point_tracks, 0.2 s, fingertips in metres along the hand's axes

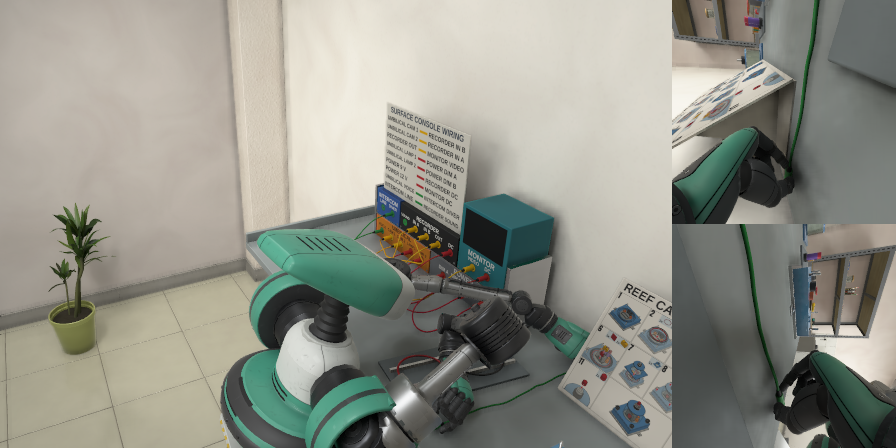R 224 434 1266, -59 80 -8, 52 30 -80, 6, tips 12 32 123, 15 63 125, 6 43 75, -10 40 66, -21 39 59. L 628 344 1454, 71 51 48, -34 -35 87, 3, tips 13 -34 124, 16 -60 125, 6 -43 69, -10 -41 61, -21 -40 55. Base. Camera 948, 0 -90 -43
0: (469.4, 376.9, 1.276)
1: (433.8, 418.8, 1.277)
2: (441.8, 425.8, 1.256)
3 thumb: (0.012, 0.032, 0.123)
4 index: (0.015, 0.063, 0.125)
5 middle: (0.006, 0.043, 0.075)
6 ring: (-0.010, 0.040, 0.066)
7 little: (-0.021, 0.039, 0.059)
10: (560.9, 340.6, 1.397)
11: (582.9, 358.0, 1.464)
12: (589.4, 363.0, 1.444)
13 thumb: (0.013, -0.034, 0.124)
14 index: (0.016, -0.060, 0.125)
15 middle: (0.006, -0.043, 0.069)
16 ring: (-0.010, -0.041, 0.061)
17 little: (-0.021, -0.040, 0.055)
base: (0.000, 0.000, 0.000)

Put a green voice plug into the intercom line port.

0: (468.9, 378.1, 1.274)
1: (433.4, 420.2, 1.275)
2: (441.1, 427.0, 1.255)
3 thumb: (0.016, 0.034, 0.123)
4 index: (0.016, 0.060, 0.125)
5 middle: (0.006, 0.043, 0.073)
6 ring: (-0.010, 0.040, 0.065)
10: (562.5, 340.6, 1.397)
11: (583.7, 357.8, 1.466)
12: (591.1, 363.5, 1.444)
13 thumb: (0.015, -0.031, 0.125)
14 index: (0.016, -0.062, 0.125)
15 middle: (0.006, -0.043, 0.070)
16 ring: (-0.010, -0.041, 0.063)
17 little: (-0.021, -0.040, 0.057)
